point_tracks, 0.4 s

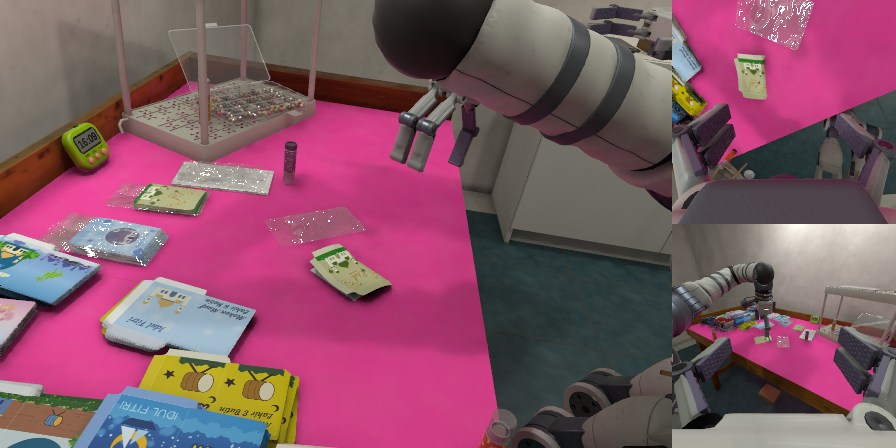R 451 -302 792, -92 18 -35, -39 -56 74, 120. L 126 -77 657, -29 89 34, 63 -9 77, 120. Camera 413, 11 -84 -53
0: (673.3, 27.9, 0.834)
1: (659.1, 44.7, 0.741)
2: (587.3, 20.1, 0.844)
10: (465.6, 72.6, 0.616)
11: (454.8, 163.9, 0.711)
12: (403.1, 164.3, 0.603)

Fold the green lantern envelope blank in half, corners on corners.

done
